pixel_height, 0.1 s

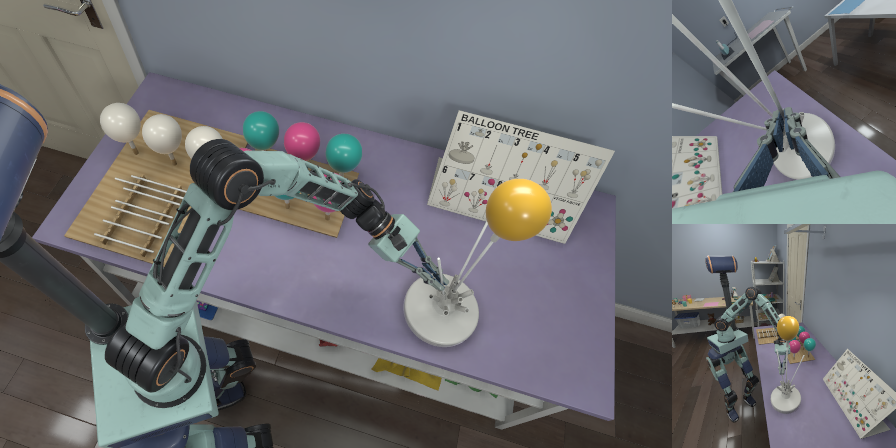R 288 1017 425, 73 49 -47, -63 22 -75, 5. Base. Camera 1225, 4 87 49, 100 -5 0

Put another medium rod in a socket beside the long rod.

R437280207500500500511
